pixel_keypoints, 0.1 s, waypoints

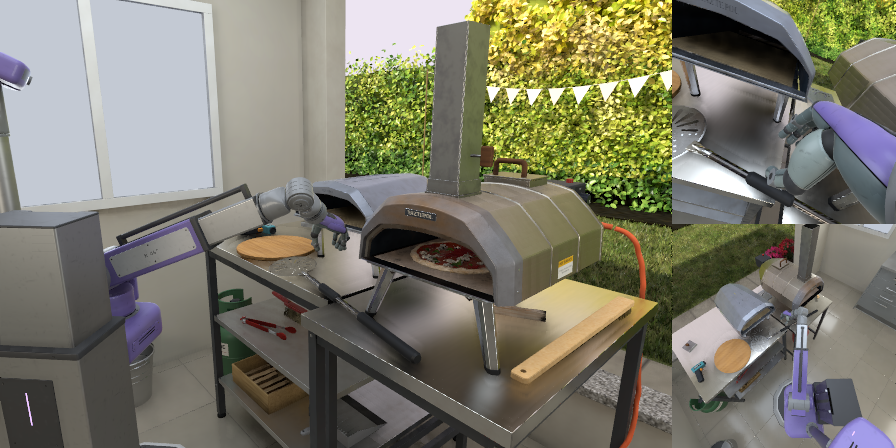R -27 60 1251, -12 82 56, 85 -20 48, 44, tips 15 18 122, 21 77 123, 4 77 123, -12 79 120, -28 79 107. Camera 503, 0 -97 -23

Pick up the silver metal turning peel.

R496481502479536500501529503t500500500i500500500m500500500r500500500l500500500
